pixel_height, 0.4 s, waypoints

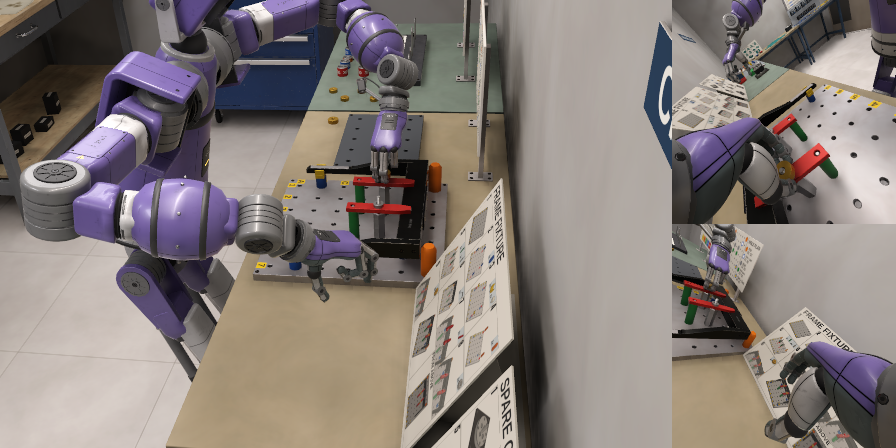R -28 759 969, 15 98 8, 88 -17 45, 62, tips 15 8 124, 23 85 125, 6 85 126, -10 41 66. L 59 820 1435, 0 100 1, 25 0 97, 21, tips 16 -29 124, 24 -64 126, 5 -66 125, -10 -43 55. Base. Camera 924, -3 55 83, 100 6 0

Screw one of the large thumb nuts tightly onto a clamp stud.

R344282164500500500499t500500500i500500500m500500500r500500500 L382172104500597500485t502470488i497519493m500515493r500500500 B500500500
